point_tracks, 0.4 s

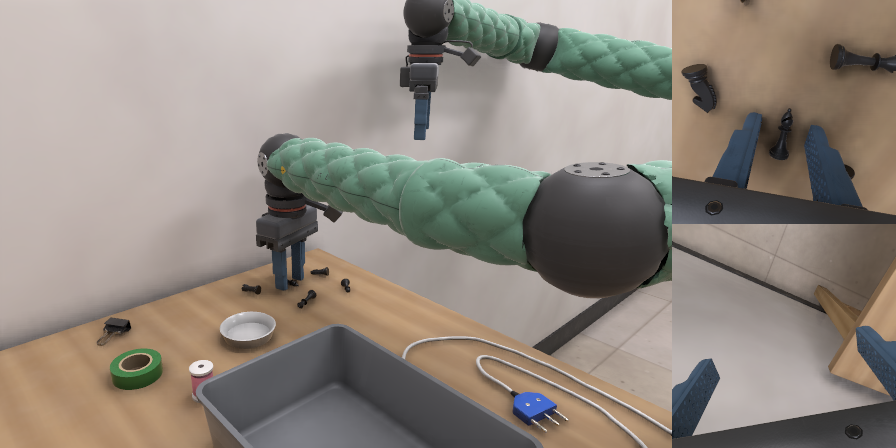R 166 -186 1003, 0 94 34, -22 34 -92, 110. L -81 94 907, 0 94 34, -55 29 -79, 36. Camera 413, 0 -94 -34
0: (424.5, 61.9, 0.961)
1: (423.1, 121.6, 1.062)
2: (418.7, 132.8, 0.943)
10: (286.4, 211.6, 0.866)
11: (278.6, 282.7, 0.885)
12: (298.4, 270.8, 0.929)

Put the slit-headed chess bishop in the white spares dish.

0: (424.5, 62.1, 0.961)
1: (423.1, 121.7, 1.062)
2: (418.7, 132.9, 0.943)
10: (286.6, 211.9, 0.867)
11: (285.3, 279.0, 0.900)
12: (292.5, 274.7, 0.916)
